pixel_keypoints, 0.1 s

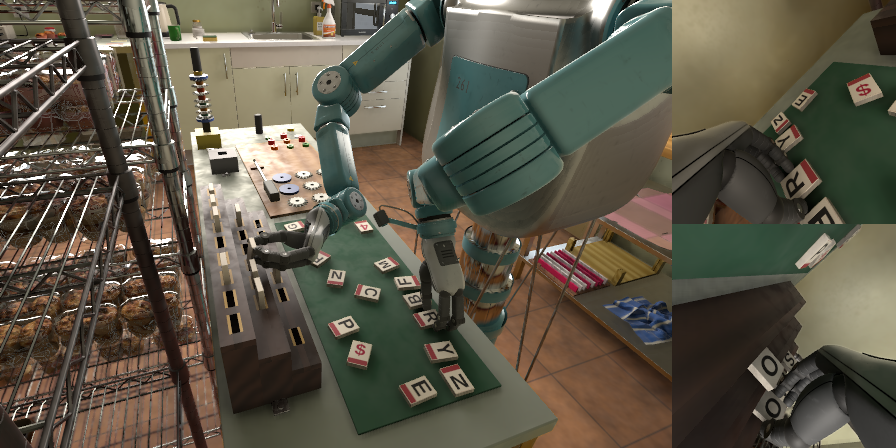R -128 41 634, -92 4 -38, 35 51 -79, 28, tips 16 25 125, 21 68 125, 4 68 125. L 170 157 665, -2 85 52, -29 -51 81, 31, tips 15 -23 124, 22 -70 125, 4 -69 125. Base. Camera 501, 3 -85 -53

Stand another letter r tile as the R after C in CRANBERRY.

R490527496420529490424546509t499506498i500496499m500498499 L608551500590621495603648503t500499500i500505500m500505500 B500500500
